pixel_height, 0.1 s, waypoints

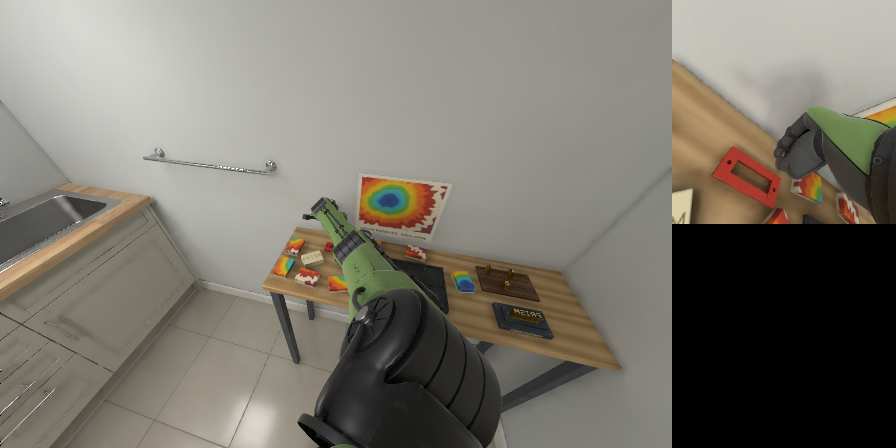R 15 656 714, 21 98 -8, 31 1 95, 0, tips 16 42 123, 24 53 125, 6 49 125, -10 41 58. Base. Head -60 40. Camera 737, 0 65 76, 100 0 0

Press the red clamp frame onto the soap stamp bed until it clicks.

R338232081500500499500t499500500i500500500m500500499r500500500 B500500489
